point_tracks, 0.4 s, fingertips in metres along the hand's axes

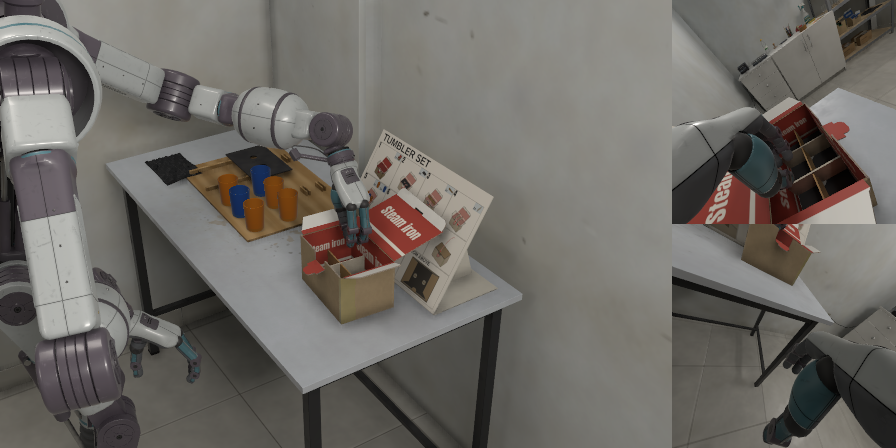R -373 320 1877, 1 85 52, 100 1 -3, 97, tips 22 -1 153, 30 117 154, 6 117 154. L 36 27 2009, 5 89 45, -47 -37 80, 14, tips 21 -40 153, 34 -75 154, 9 -75 155. Base. Camera 1926, -1 -86 -52
0: (157.3, 326.1, 1.814)
1: (137.3, 369.1, 1.878)
2: (190.7, 369.7, 1.875)
3 thumb: (0.022, -0.001, 0.153)
4 index: (0.030, 0.117, 0.154)
5 middle: (0.006, 0.117, 0.154)
10: (348.0, 187.9, 1.955)
11: (346.9, 231.8, 2.022)
12: (353.9, 237.4, 1.995)
13 thumb: (0.021, -0.040, 0.153)
14 index: (0.034, -0.075, 0.154)
15 middle: (0.009, -0.075, 0.155)
base: (0.000, 0.000, 0.000)

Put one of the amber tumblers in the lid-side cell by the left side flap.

0: (157.1, 326.2, 1.814)
1: (137.0, 369.2, 1.878)
2: (190.6, 369.8, 1.875)
4 index: (0.030, 0.116, 0.155)
10: (348.1, 167.6, 1.927)
11: (346.7, 212.9, 1.995)
12: (353.8, 218.4, 1.967)
13 thumb: (0.021, -0.041, 0.153)
14 index: (0.033, -0.075, 0.154)
